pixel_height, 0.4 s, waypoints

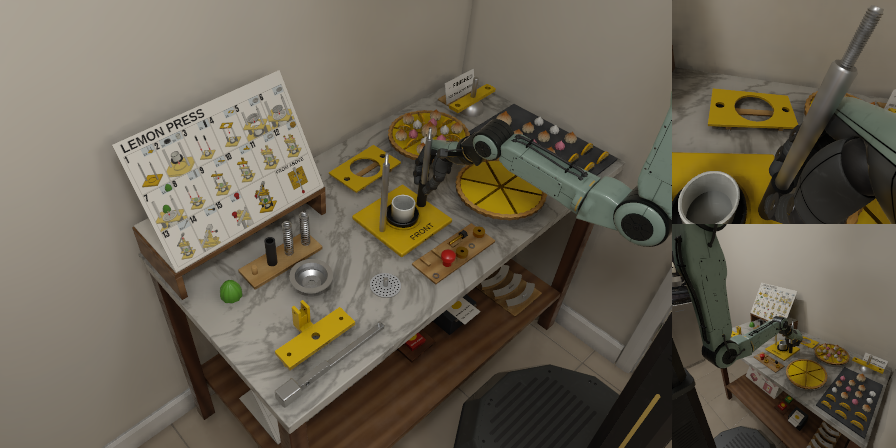R 212 1027 1159, -31 95 -7, -24 -1 97, 16, tips 19 38 148, 30 73 149, 8 74 150, -14 52 67. Base. Camera 1116, -1 71 70, 100 1 0

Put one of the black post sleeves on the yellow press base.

R424182089500501500504t500498499i500502500m500503500r500500500 B500500501
